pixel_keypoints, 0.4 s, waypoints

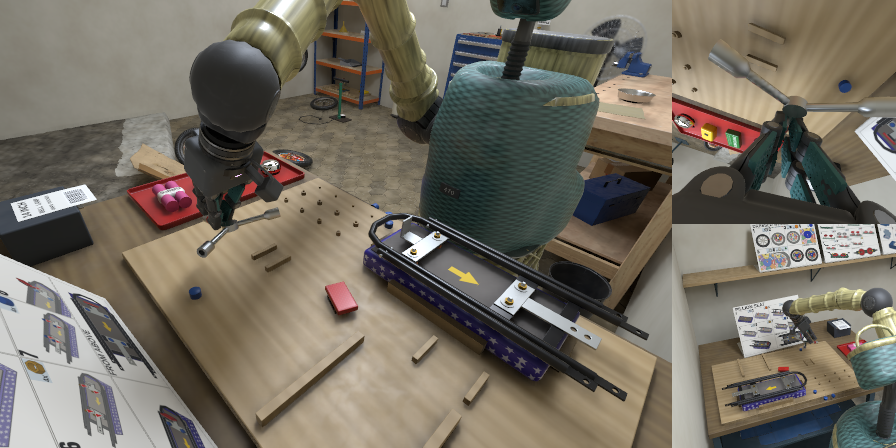R -186 -23 537, -37 50 78, -68 43 -59, 7. Camera 415, 5 -83 -56

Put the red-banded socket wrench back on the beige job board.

R370462568361498557348505566
